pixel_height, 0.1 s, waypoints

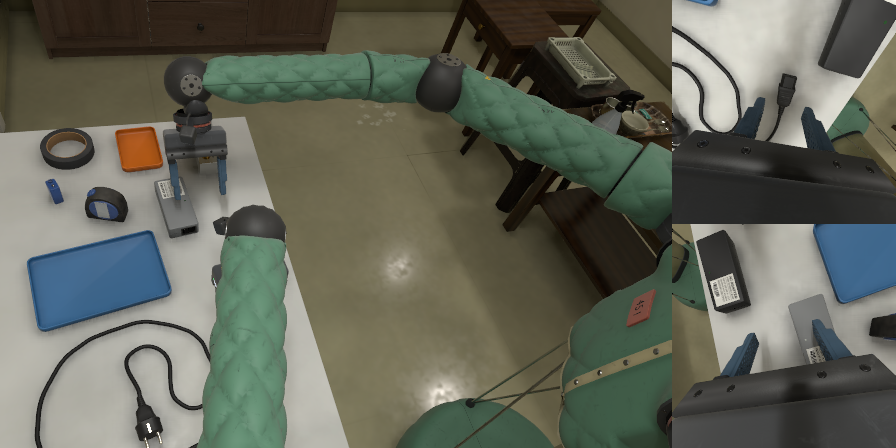R -114 799 665, 16 86 -48, -95 0 -31, 76. L 1 803 425, 0 100 0, 91 0 41, 52. Camera 872, 15 78 61, 98 -19 0

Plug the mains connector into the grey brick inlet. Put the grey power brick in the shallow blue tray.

R176178063521490509500 L245311044501499499500
